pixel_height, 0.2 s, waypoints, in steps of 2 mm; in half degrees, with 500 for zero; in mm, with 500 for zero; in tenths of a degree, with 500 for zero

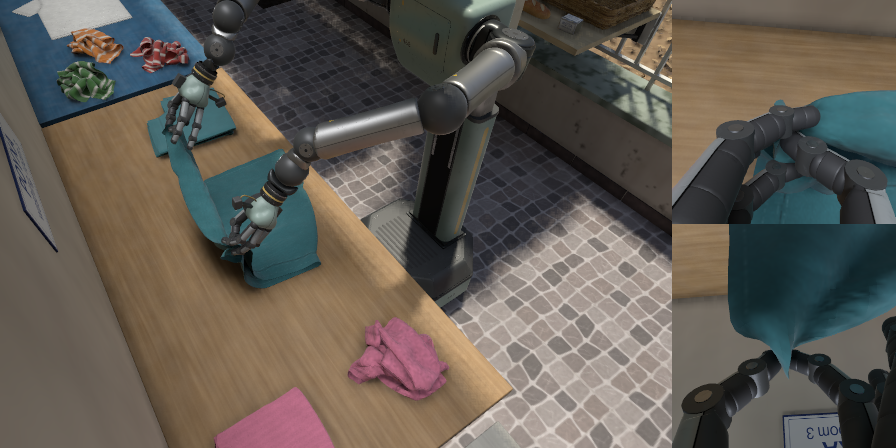R -435 775 979, -61 68 -41, 56 0 -83, 1, tips 0 -10 145, 23 81 144, 0 8 146, -23 78 145. L -247 889 670, -61 68 -41, -55 1 83, 0, tips 0 6 140, 23 16 138, 0 -10 149, -23 15 139. Base. Camera 1898, -1 77 64, 100 1 0

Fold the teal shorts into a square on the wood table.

R169124562499500500499t500532480i500500500m500456465r500500500 L233245504500500501500t500483488i500500500m500526487r500501500 B500500500
